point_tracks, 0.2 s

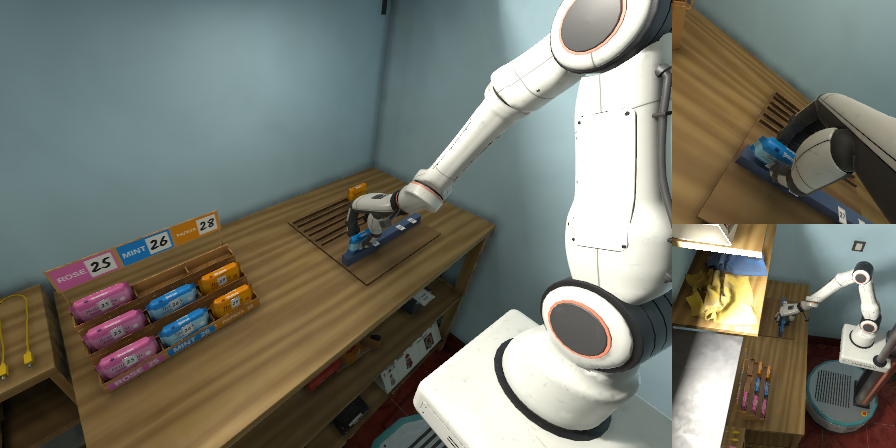R 76 46 941, -12 73 67, -66 -56 50, 17, tips 21 47 177, 34 86 178, 9 85 178, -15 60 80, -31 59 72. Base. Camera 1493, 4 -81 -59
0: (367.7, 207.7, 0.861)
1: (364.6, 241.7, 0.932)
2: (356.0, 234.5, 0.950)
3: (0.021, 0.047, 0.177)
4: (0.034, 0.086, 0.178)
5: (0.009, 0.085, 0.178)
6: (-0.015, 0.060, 0.080)
7: (-0.031, 0.059, 0.072)
base: (0.000, 0.000, 0.000)

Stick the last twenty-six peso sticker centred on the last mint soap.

0: (366.4, 210.5, 0.856)
1: (361.3, 243.0, 0.930)
2: (356.2, 238.6, 0.941)
3: (0.023, 0.062, 0.173)
4: (0.033, 0.079, 0.176)
5: (0.008, 0.077, 0.175)
6: (-0.015, 0.061, 0.079)
7: (-0.030, 0.059, 0.072)
